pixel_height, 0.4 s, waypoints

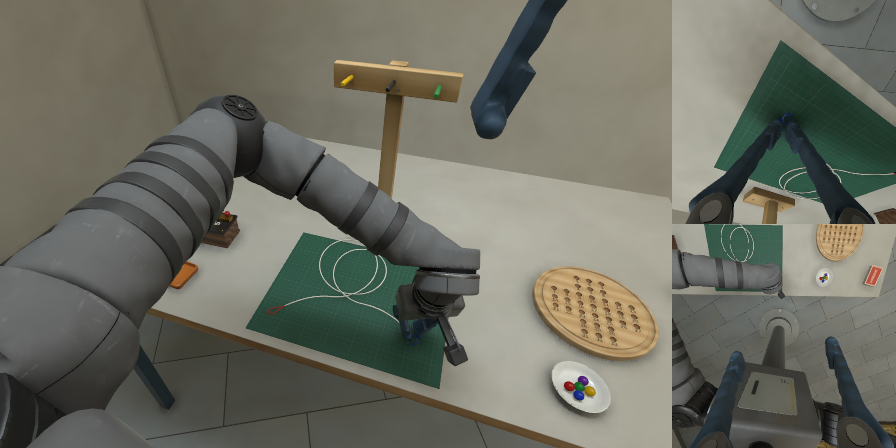R 158 90 194, 0 100 0, 99 0 -15, 124. L 148 616 407, -2 96 26, -100 1 -8, 7. Camera 633, 0 65 76, 100 0 0

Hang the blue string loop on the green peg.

R617118543 L409330012499499500502
